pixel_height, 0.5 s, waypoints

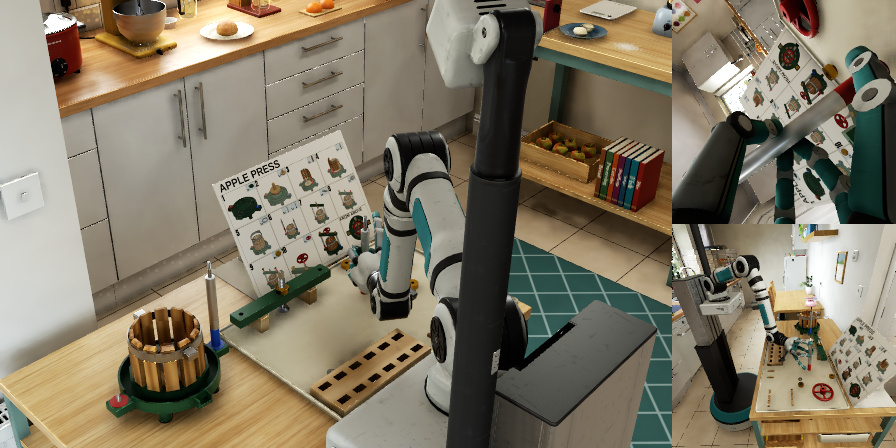R 64 1117 1703, -19 16 97, -98 0 -19, 16, tips 0 -16 146, 89 -29 145, 9 13 145, -8 13 145, -89 -29 145. Base. Camera 1251, 0 52 85, 100 0 0

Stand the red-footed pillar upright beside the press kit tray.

R364253133500500500485t500522486i500500500m496481490r503482491l500500500 B500500500
